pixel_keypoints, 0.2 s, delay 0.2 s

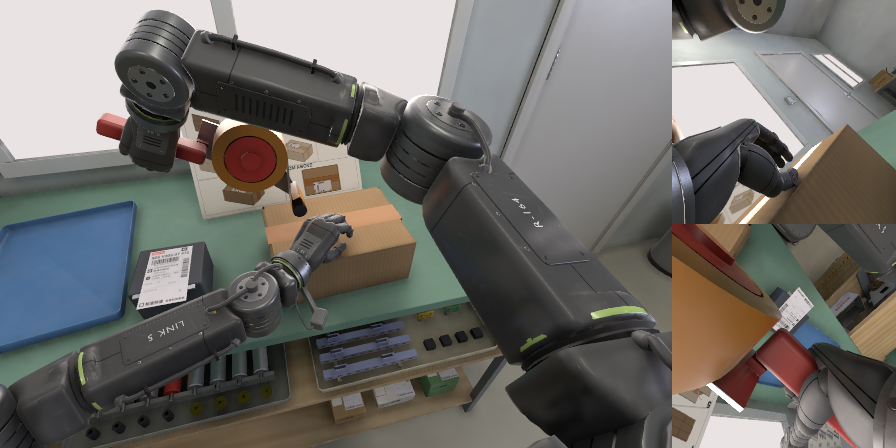R -264 -122 501, -40 -29 87, -32 93 16, 13, tips -14 -1 99, 18 25 67, 4 25 66, -7 22 65, -16 26 66. L 14 29 579, 45 3 89, -35 93 14, 11, tips 14 -29 103, 18 -52 105, 3 -53 105, -11 -53 102, -23 -55 92. Base. Head -26 41. Camera 1346, 0 -75 -66

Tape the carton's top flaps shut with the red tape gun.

R304422523318393523316418523t501506501i500500498m500501496r500500494l503499494 L472529516500549517512503510t494531501i500500500m500500500r500500500l501500500 B500500500
